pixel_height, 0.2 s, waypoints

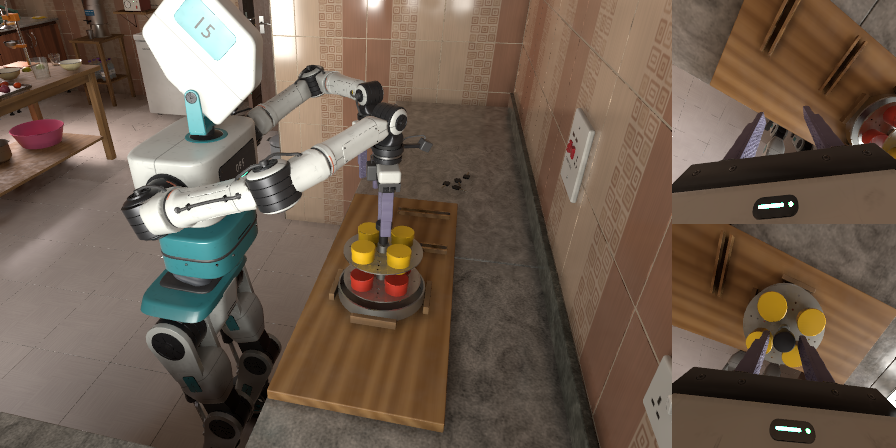R 108 597 990, 0 100 0, 1 0 -100, 53. L 95 637 1324, 3 100 1, 45 0 -89, 71. Base. Camera 832, -1 51 86, 100 1 0

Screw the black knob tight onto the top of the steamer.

R383223235500500500460 L369178195500500500500 B500500500
